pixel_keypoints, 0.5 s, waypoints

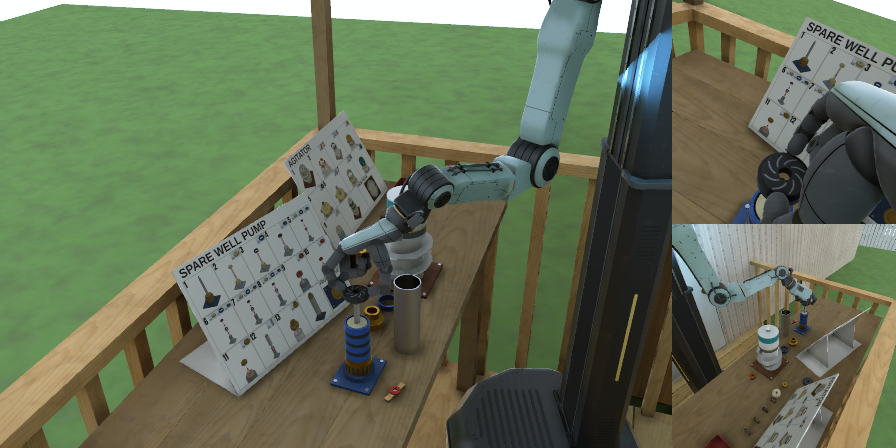R 41 142 1314, -9 99 14, -97 -12 23, 28, tips 22 24 129, 22 89 131, 8 54 76, -14 51 68. Base. Camera 994, -4 -87 -50

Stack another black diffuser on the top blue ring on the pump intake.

R525523504527612505512609503t500508497i501491497m500500500r500499501 B500500500
